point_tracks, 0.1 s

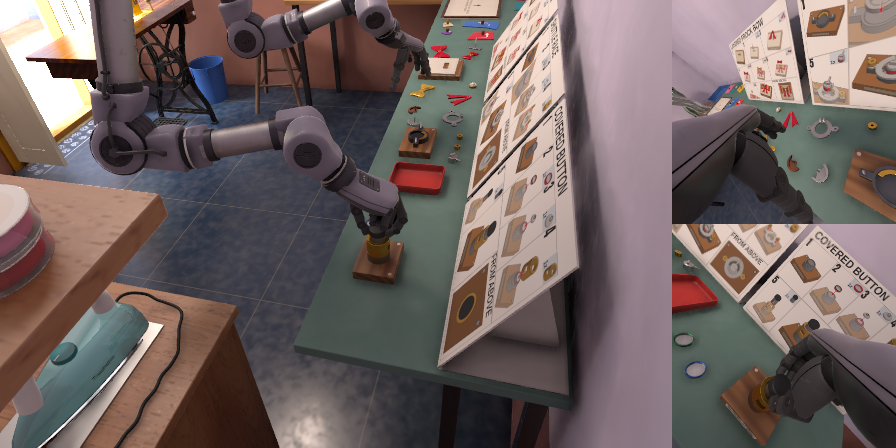R 79 7 910, 10 75 65, 99 -5 -9, 26, tips 15 24 124, 22 65 125, 5 65 125, -12 42 56, -28 40 51. L 193 -381 1287, 9 75 65, -78 46 -42, 96, tips 15 12 123, 26 -105 124, 5 -106 125, -16 -106 122, -40 -102 103. Base. Camera 696, -10 -76 -65
0: (374.4, 173.5, 0.833)
1: (365.1, 227.3, 0.913)
2: (390.1, 226.0, 0.908)
3: (0.015, 0.024, 0.124)
4: (0.022, 0.065, 0.125)
5: (0.005, 0.065, 0.125)
6: (-0.012, 0.042, 0.056)
7: (-0.028, 0.040, 0.051)
10: (409.0, 31.0, 1.209)
11: (392.5, 84.8, 1.262)
12: (424.4, 70.0, 1.311)
13: (0.015, 0.012, 0.123)
14: (0.026, -0.105, 0.124)
15: (0.005, -0.106, 0.125)
16: (-0.016, -0.106, 0.122)
17: (-0.040, -0.102, 0.103)
base: (0.000, 0.000, 0.000)

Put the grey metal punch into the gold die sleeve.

0: (374.2, 174.1, 0.833)
1: (364.4, 227.8, 0.913)
2: (390.1, 226.5, 0.909)
3: (0.015, 0.023, 0.124)
4: (0.022, 0.066, 0.125)
5: (0.005, 0.066, 0.125)
7: (-0.028, 0.039, 0.051)
10: (408.9, 31.1, 1.209)
11: (392.4, 84.8, 1.262)
12: (424.4, 70.1, 1.311)
